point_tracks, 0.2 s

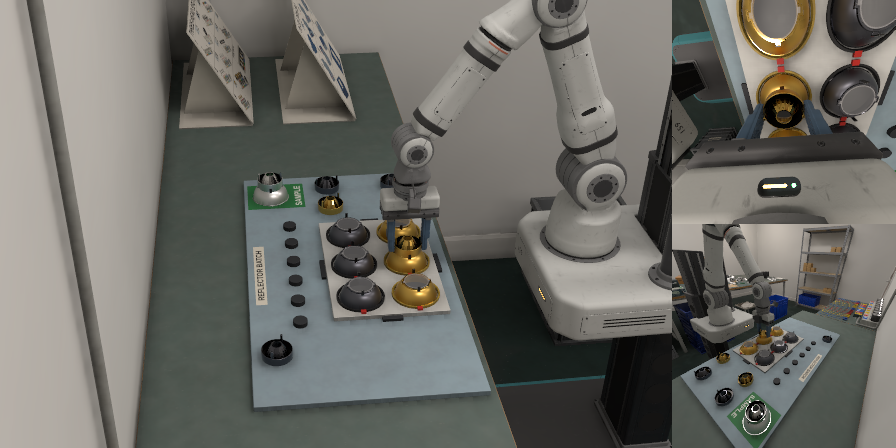R 144 39 1954, 0 84 54, -99 6 -9, 55. Base. Camera 1166, 0 -84 -54
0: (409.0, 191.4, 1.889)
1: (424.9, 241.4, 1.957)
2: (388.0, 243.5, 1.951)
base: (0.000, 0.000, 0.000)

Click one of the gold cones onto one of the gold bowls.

0: (409.0, 192.1, 1.889)
1: (427.8, 241.8, 1.959)
2: (385.4, 244.4, 1.951)
